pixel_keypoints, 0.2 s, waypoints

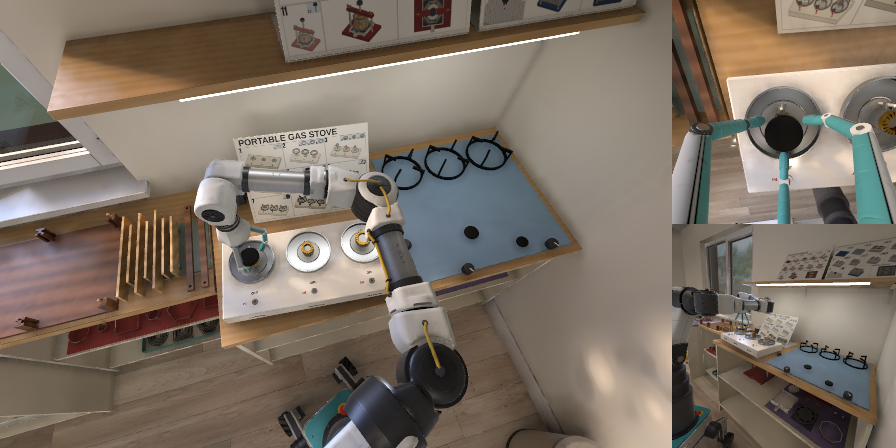R -259 96 928, 1 49 87, 91 35 -21, 66, tips 0 -39 199, 34 19 199, -34 20 199. Base. Head -39 60. Camera 1764, 0 -49 -87

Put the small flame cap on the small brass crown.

R403511472401531476428549474t500501500i500501501m500500500 B500500500
